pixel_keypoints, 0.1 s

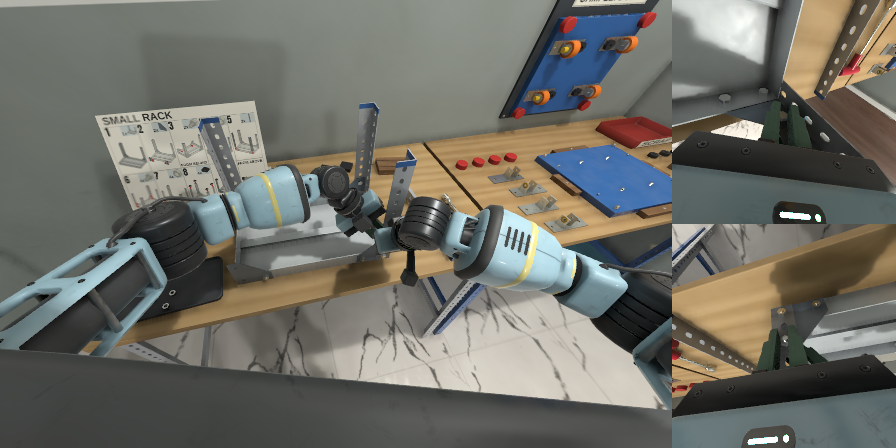R 129 57 613, -9 28 96, -98 15 -13, 12. L 118 31 632, 65 58 50, 76 -55 -36, 12. Base. Head 5 49. Camera 575, 0 -66 -75

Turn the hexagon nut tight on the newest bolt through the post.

R589516532554535505548534498 L516473499548513502542520496 B500500500 E500500
